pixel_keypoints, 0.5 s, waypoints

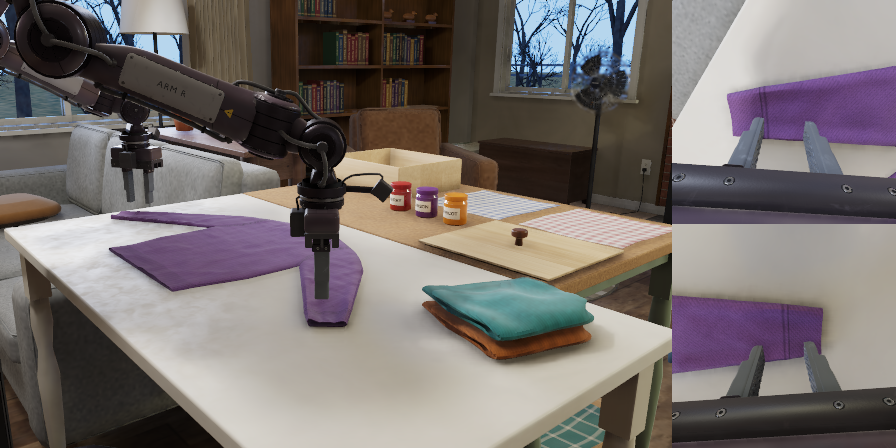R -21 89 908, -1 97 26, 3 26 -97, 40. L -468 -63 1467, 0 97 26, 95 8 -29, 40. Base. Camera 367, 0 -97 -26

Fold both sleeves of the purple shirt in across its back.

R491495492492602492491625492 L289399512305473514283472510 B500500500
